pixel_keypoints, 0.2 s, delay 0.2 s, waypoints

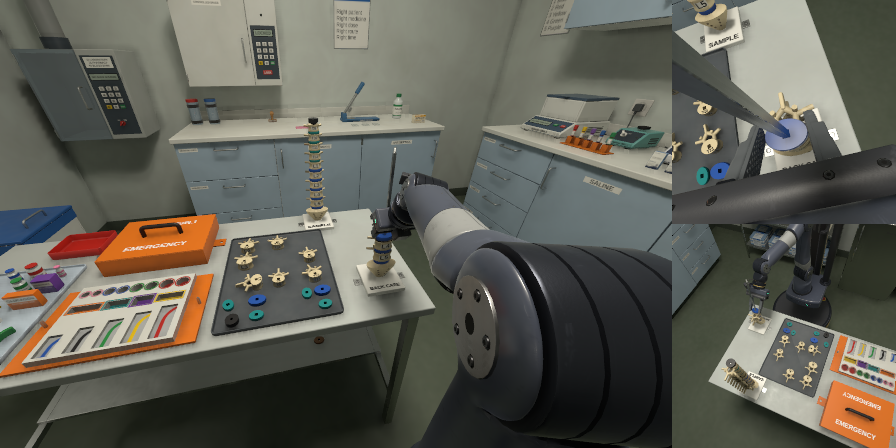R 127 21 671, -14 32 94, 98 -11 18, 44. Base. Head -12 32. Camera 540, 0 -85 -53

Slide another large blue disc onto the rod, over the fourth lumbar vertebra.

R565490498534515497560511499 B500500500
